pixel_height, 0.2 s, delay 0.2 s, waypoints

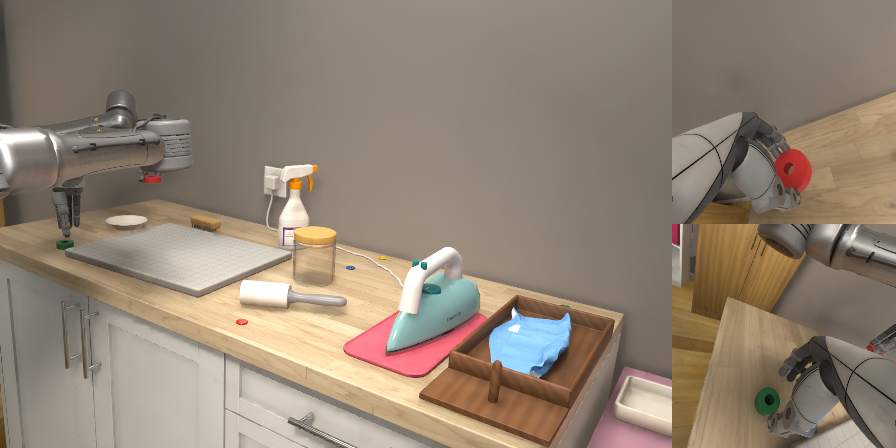R -657 418 1436, -1 100 2, -40 -2 92, 56, tips 13 15 134, 24 86 135, 7 86 135, -11 88 132. L -542 337 1762, 0 100 1, -24 1 -97, 53, tips 13 -15 134, 25 -84 136, 7 -83 136, -11 -76 131. Base. Camera 471, 1 25 97, 100 -5 0

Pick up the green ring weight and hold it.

R064239019500500500464t502515500i500486500m500486500r500486500 L148173136500500500485t501478497i498513498m499508498r500499500 B500501501
